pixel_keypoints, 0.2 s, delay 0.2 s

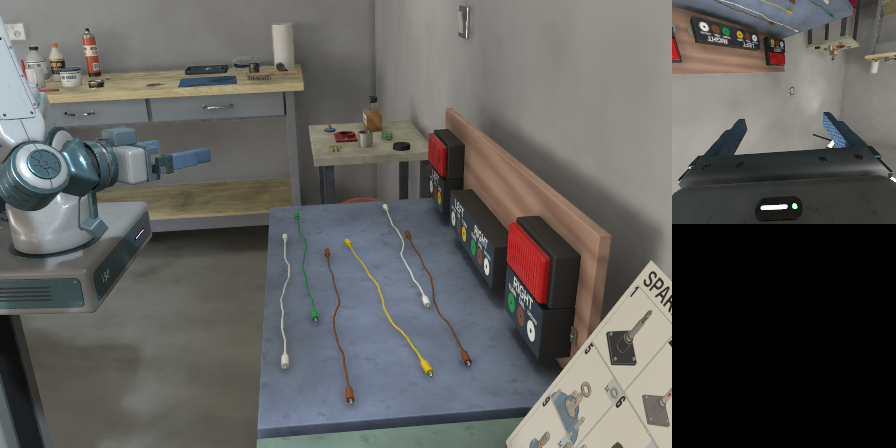R -243 -110 966, 61 -23 76, -79 -16 59, 110. Base. Camera 589, -4 -93 -37

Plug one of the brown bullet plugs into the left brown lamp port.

R272409500 B576503549
